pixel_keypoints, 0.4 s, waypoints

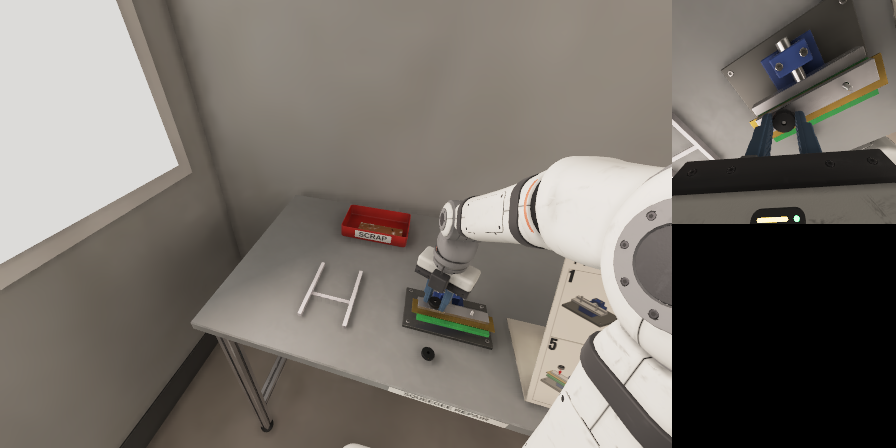R 225 173 606, 0 80 60, 74 40 -53, 26. Camera 590, 0 -80 -60

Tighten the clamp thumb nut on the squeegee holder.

R611555501597603503601622497
